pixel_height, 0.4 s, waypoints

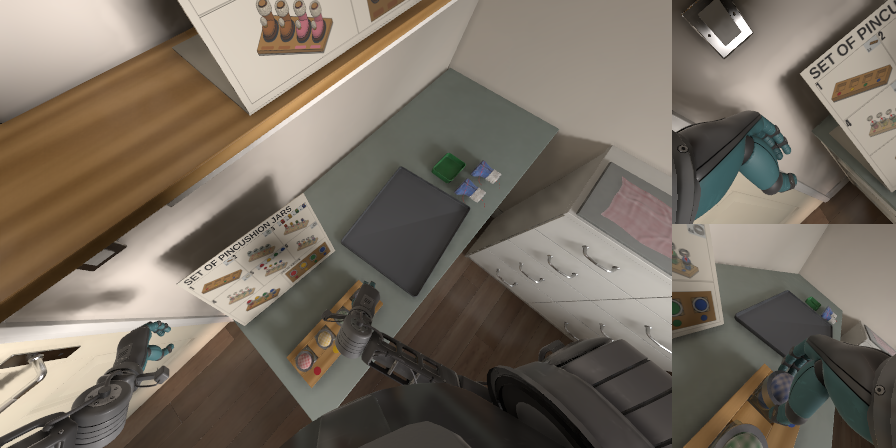R 84 789 43, 0 100 1, 53 0 85, 50, tips 13 14 124, 24 78 125, 6 79 125, -10 43 56. L -449 662 -69, -2 100 0, 58 1 -82, 29, tips 15 -25 124, 24 -69 125, 6 -69 126, -10 -40 66. Base. Head -19 69. Camera 871, 0 93 36, 100 0 0

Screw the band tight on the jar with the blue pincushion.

R360297082500501500519t501489500i500511500m500512500r500498504 L165338209500500500501t500500500i500500501m500500500r500500500 B500500500 E500500
